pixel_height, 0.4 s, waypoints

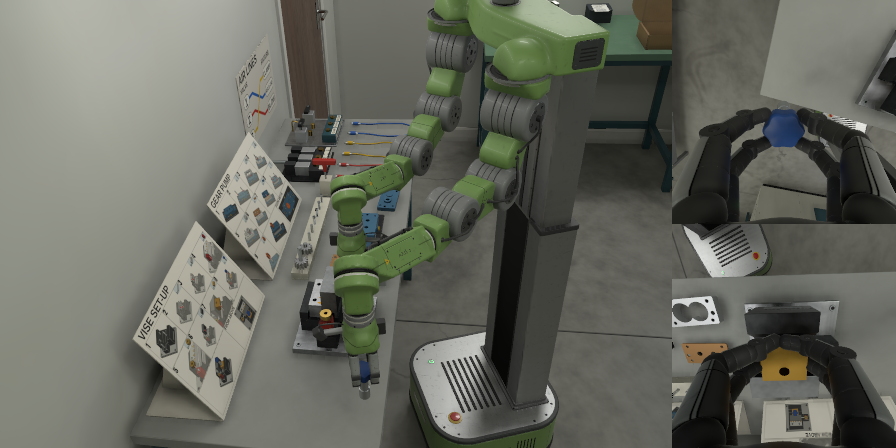R -29 1035 1184, 0 100 -1, -17 0 -99, 0, tips 18 -9 139, 18 2 137, -18 32 147, -18 -33 147. L -16 983 839, 0 100 0, -10 0 100, 26, tips 19 21 145, 18 -22 145, -18 -20 145, -18 20 145. Base. Camera 1196, -4 59 81, 100 7 0

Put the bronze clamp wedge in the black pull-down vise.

R353276163500500500503t500501499i500499498m500465486r500536486 L362369214500500500485t499471485i502542474m502540477r502462479 B500500500
